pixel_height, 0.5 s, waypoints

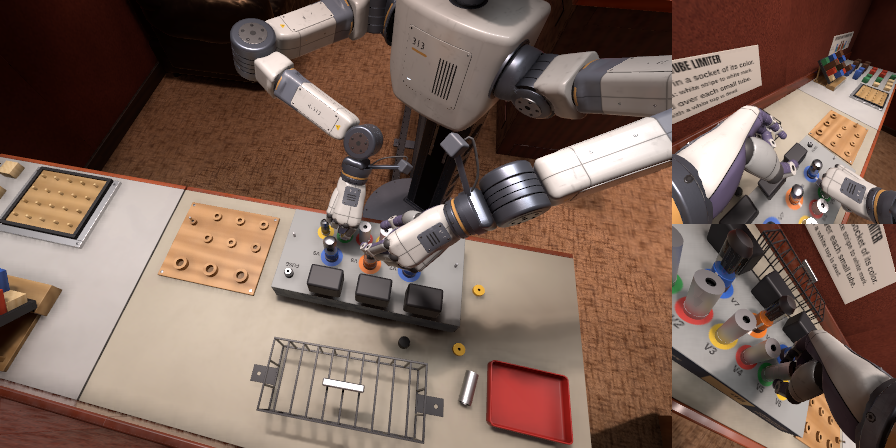R -10 753 396, -23 97 2, -14 -1 -99, 11, tips 14 29 124, 15 66 124, 6 45 63, -10 43 56, -22 42 51. L 47 539 267, -49 77 41, 67 3 74, 23, tips 15 -20 124, 15 -74 126, 6 -44 74, -10 -40 66, -21 -39 60. Base. Camera 854, -4 88 47, 100 4 0

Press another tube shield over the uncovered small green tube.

R344227101500500500516t501488500i500511500m500499504r500497502l500500502 L375235314500500500501t500500500i501500500m500500499r500500500l500500500 B500500500
